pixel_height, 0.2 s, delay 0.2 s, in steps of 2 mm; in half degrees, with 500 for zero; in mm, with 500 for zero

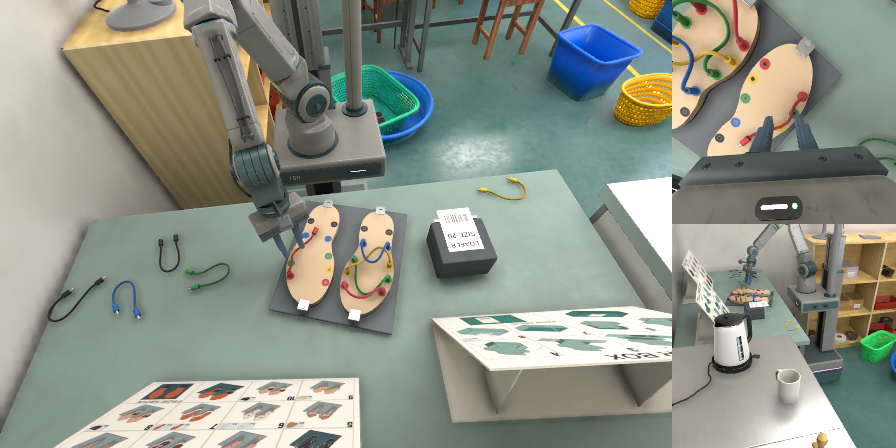R -147 632 379, 13 97 -20, -84 0 -53, 30. Camera 1516, -6 82 57, 100 8 0

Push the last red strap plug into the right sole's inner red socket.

R300236446540534518503
